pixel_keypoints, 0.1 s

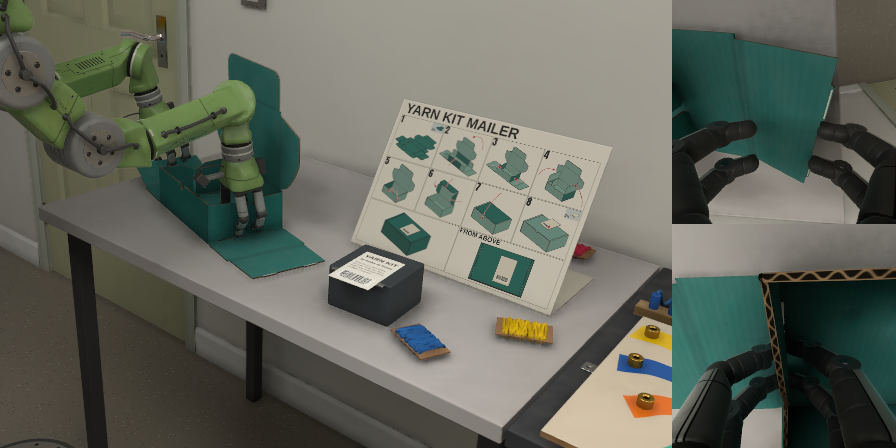R -180 6 1534, 3 89 45, -55 -36 76, 0, tips 18 -6 145, 18 7 146, -18 7 143, -18 -7 143. L -379 -142 1810, 24 87 44, -57 -23 79, 51, tips 18 36 131, 18 -32 130, -18 -31 131, -18 31 131. Base. Camera 642, 5 -92 -40

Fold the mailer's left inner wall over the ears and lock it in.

R403432504410518503405513503t500511494i500492498m500488496r500512496 L327325489336396484348401491t500495499i500500500m500500499r500497499 B500500500
